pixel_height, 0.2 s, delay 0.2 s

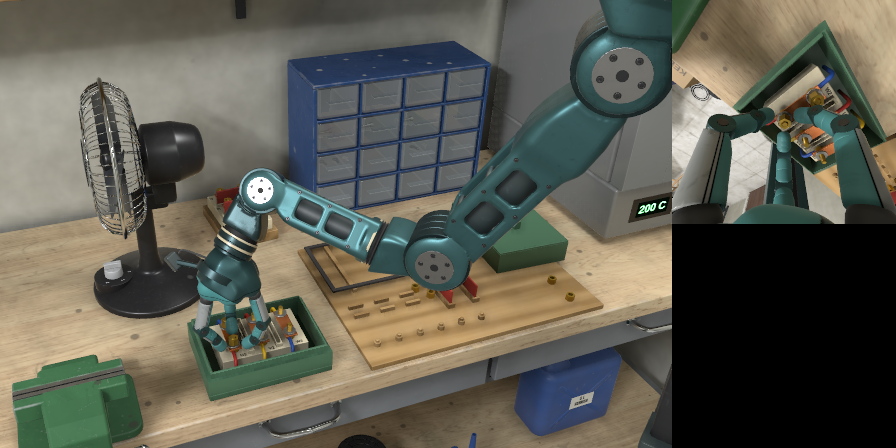R -145 759 887, 0 100 0, 75 0 66, 28, tips 0 -22 152, 19 11 152, -20 12 153. Base. Camera 833, 1 53 85, 100 -2 0

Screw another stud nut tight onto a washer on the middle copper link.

R231332081500500500501t500498500i501500501m501499500 B500500500
